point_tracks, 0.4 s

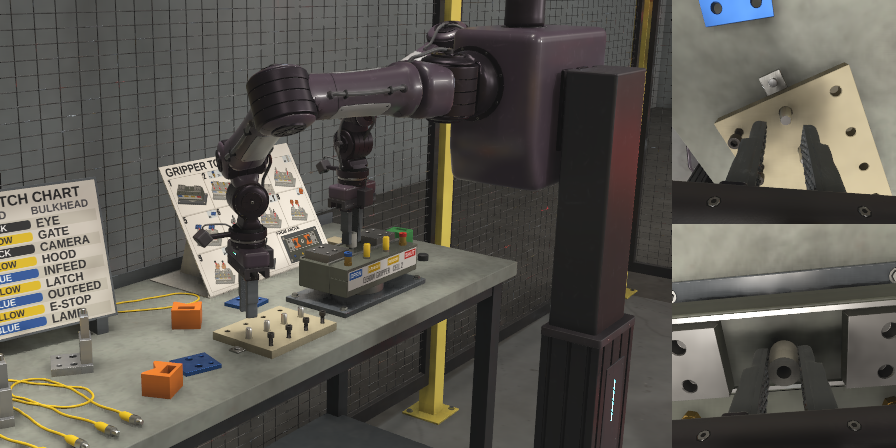R 33 29 2047, -2 97 26, 62 -19 76, 22. L -161 155 1737, -1 97 25, -38 -24 89, 28. Base. Camera 657, 1 -97 -25
0: (351.4, 182.1, 2.016)
1: (344.4, 238.2, 2.031)
2: (356.2, 234.2, 2.063)
10: (246.9, 244.3, 1.706)
11: (243.6, 302.9, 1.758)
12: (251.4, 311.1, 1.716)
base: (0.000, 0.000, 0.000)

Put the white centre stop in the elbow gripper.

0: (351.5, 186.3, 2.018)
1: (347.5, 241.2, 2.041)
2: (353.2, 239.2, 2.057)
